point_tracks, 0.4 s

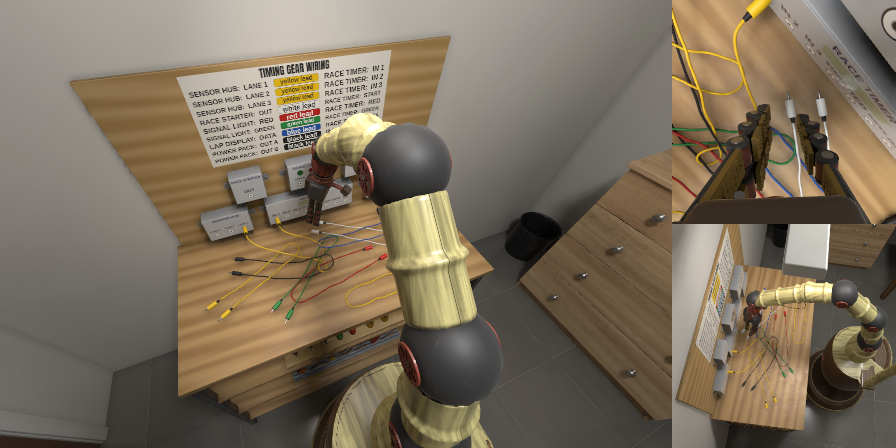R -72 -27 926, -18 62 77, 29 -71 64, 29. Base. Head -22 48. Camera 776, 0 -67 -74
0: (318.8, 190.6, 0.834)
1: (311.8, 220.1, 0.911)
2: (316.7, 210.4, 0.942)
base: (0.000, 0.000, 0.000)
head: (-0.378, 0.835)

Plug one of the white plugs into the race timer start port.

0: (322.2, 193.8, 0.853)
1: (315.8, 223.0, 0.928)
2: (319.2, 213.2, 0.959)
head: (-0.376, 0.835)
